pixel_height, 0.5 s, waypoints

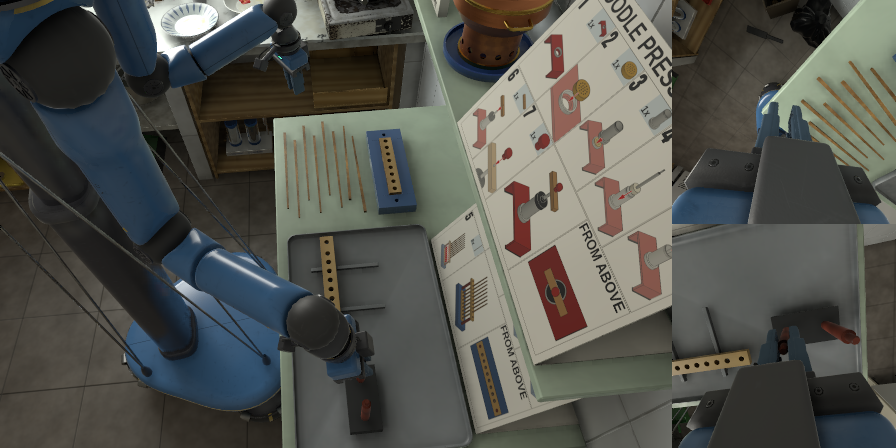R 30 875 287, 34 94 3, 9 0 -100, 15. L -121 870 1018, 7 100 5, 59 0 -81, 16. Base. Camera 978, -2 83 56, 100 2 0

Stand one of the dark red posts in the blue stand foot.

R362360123500500500485 L295085108500501501500 B500501500
